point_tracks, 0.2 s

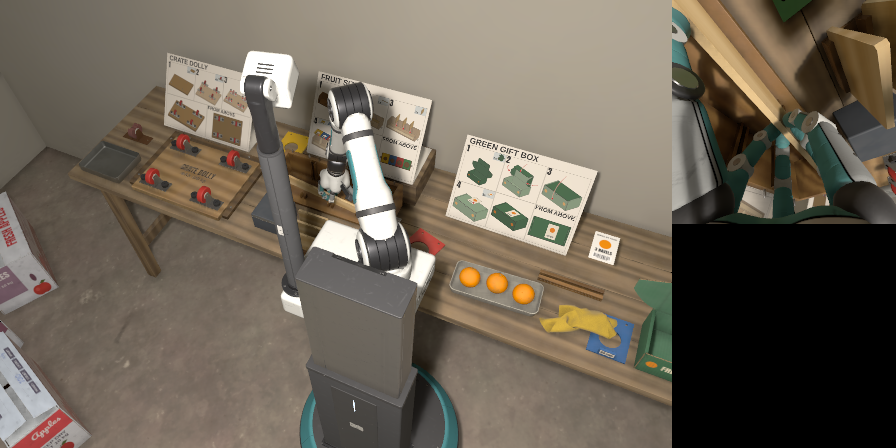R -12 -98 2061, -8 52 85, -90 -40 16, 82, tips 0 -119 127, 10 -3 147, 10 11 149, -10 10 149, -9 -3 147. Base. Camera 1653, -7 -62 -78
0: (334.3, 174.6, 1.959)
1: (344.7, 200.8, 2.053)
2: (318.3, 189.2, 2.069)
3: (0.000, -0.119, 0.127)
4: (0.010, -0.003, 0.147)
5: (0.010, 0.011, 0.149)
6: (-0.010, 0.010, 0.149)
7: (-0.009, -0.003, 0.147)
base: (0.000, 0.000, 0.000)

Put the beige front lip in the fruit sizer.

0: (335.1, 177.4, 1.971)
1: (343.3, 202.5, 2.066)
2: (320.9, 192.5, 2.079)
4: (-0.001, 0.000, 0.141)
5: (0.003, 0.006, 0.145)
6: (-0.002, 0.005, 0.145)
7: (0.001, 0.000, 0.142)
